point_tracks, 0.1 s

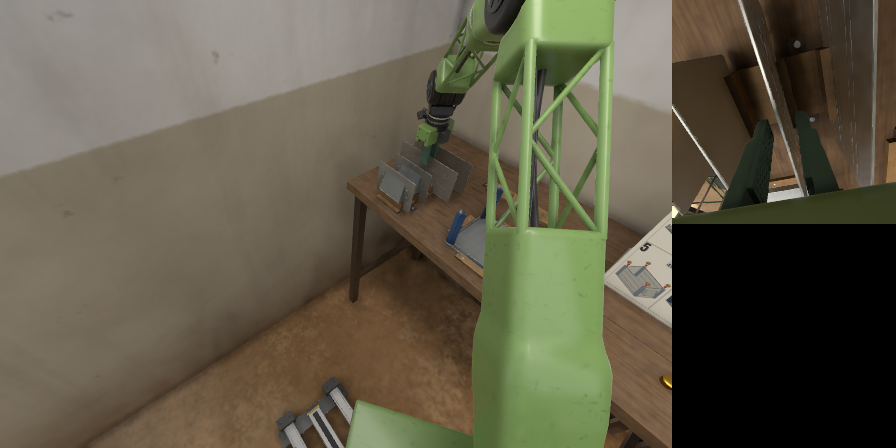R 298 -203 1017, 0 69 73, 81 -43 41, 24. Camera 706, 0 -69 -73
0: (434.6, 127.6, 0.930)
1: (421.4, 163.4, 1.008)
2: (430.7, 158.7, 1.027)

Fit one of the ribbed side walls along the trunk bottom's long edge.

0: (433.5, 132.1, 0.941)
1: (420.5, 167.2, 1.019)
2: (429.7, 162.4, 1.037)
